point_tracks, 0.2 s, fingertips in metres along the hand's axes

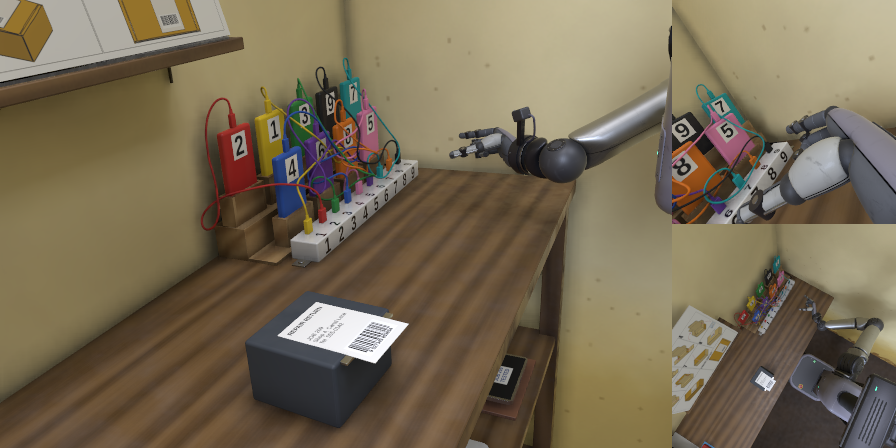R 222 -143 1111, -91 6 40, 33 -45 83, 60, tips 12 -10 103, 13 89 104, 5 37 62, -8 33 56. Base. Camera 419, -8 -92 -38
0: (528.2, 135.7, 1.062)
1: (454.9, 151.6, 1.077)
2: (462.4, 136.1, 1.144)
3 thumb: (0.012, -0.010, 0.103)
4 index: (0.013, 0.089, 0.104)
5 middle: (0.005, 0.037, 0.062)
6 ring: (-0.008, 0.033, 0.056)
base: (0.000, 0.000, 0.000)

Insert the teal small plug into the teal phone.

done
